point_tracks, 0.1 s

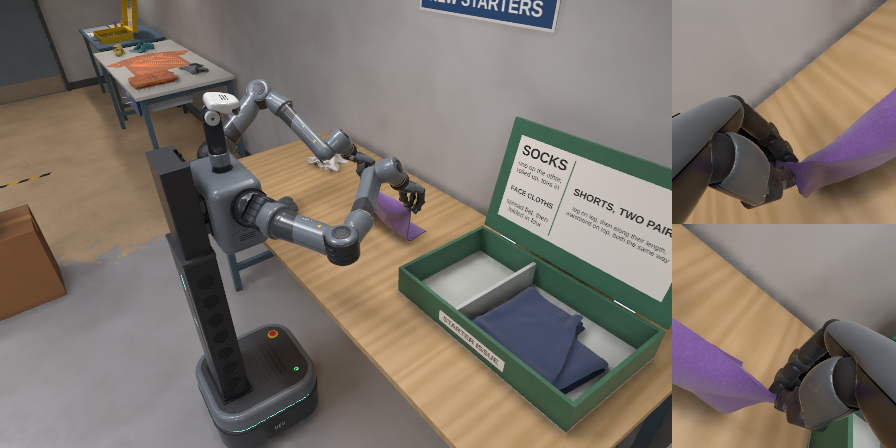R 259 -58 1661, 6 83 56, 84 -34 42, 0, tips 14 45 121, 24 52 124, 6 58 125, -13 49 121. L 116 -171 1834, 6 83 56, -84 35 -42, 0, tips 16 -44 122, 24 -58 125, 6 -57 125, -13 -49 121. Base. Camera 1076, -6 -83 -56
0: (409.4, 176.8, 1.593)
1: (406.1, 207.6, 1.657)
2: (410.4, 205.7, 1.665)
3: (0.014, 0.045, 0.121)
4: (0.024, 0.052, 0.124)
5: (0.006, 0.058, 0.125)
6: (-0.013, 0.049, 0.121)
10: (363.8, 151.3, 1.767)
11: (362.6, 180.1, 1.830)
12: (366.7, 178.5, 1.839)
13: (0.016, -0.044, 0.122)
14: (0.024, -0.058, 0.125)
15: (0.006, -0.057, 0.125)
16: (-0.013, -0.049, 0.121)
base: (0.000, 0.000, 0.000)

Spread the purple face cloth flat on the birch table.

0: (404.5, 183.5, 1.594)
1: (401.3, 214.1, 1.657)
2: (405.7, 212.2, 1.666)
3: (0.023, 0.077, 0.102)
4: (0.022, 0.031, 0.113)
5: (0.006, 0.044, 0.118)
6: (-0.013, 0.050, 0.121)
10: (359.2, 157.3, 1.769)
11: (358.1, 185.9, 1.831)
12: (362.2, 184.3, 1.840)
13: (0.023, -0.078, 0.101)
14: (0.023, -0.031, 0.112)
15: (0.006, -0.044, 0.119)
